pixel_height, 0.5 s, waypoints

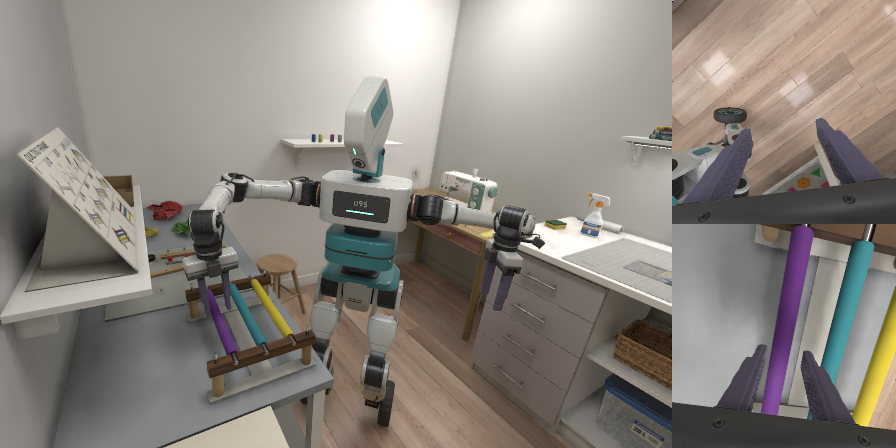R -292 573 805, 6 100 4, 84 -7 53, 44. L 507 535 881, 0 100 0, 0 0 -100, 80. Base. Camera 709, 2 35 94, 100 -7 0

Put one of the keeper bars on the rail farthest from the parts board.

R212276175493462505500 L490297174 B500500500
